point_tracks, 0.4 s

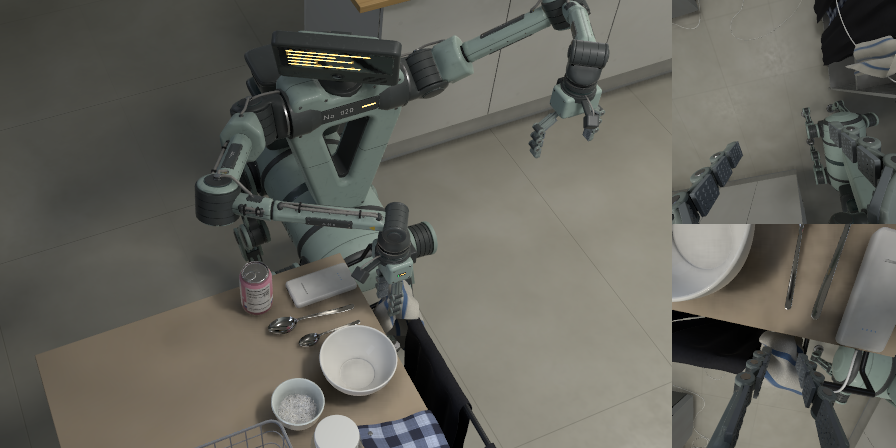R 107 155 1946, -1 64 77, -41 -71 58, 38. L 465 -161 1952, -2 64 77, -91 30 -28, 116. Camera 2458, 2 -64 -77
0: (390.6, 262.6, 1.854)
1: (393.4, 308.8, 1.930)
2: (381.0, 287.5, 1.963)
10: (572.8, 102.1, 1.860)
11: (532.0, 154.2, 1.933)
12: (587.9, 136.0, 1.971)

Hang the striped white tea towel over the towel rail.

0: (399.4, 238.1, 1.803)
1: (401.7, 286.4, 1.878)
2: (388.9, 264.9, 1.912)
10: (572.9, 102.1, 1.860)
11: (532.1, 154.2, 1.933)
12: (588.0, 136.1, 1.971)
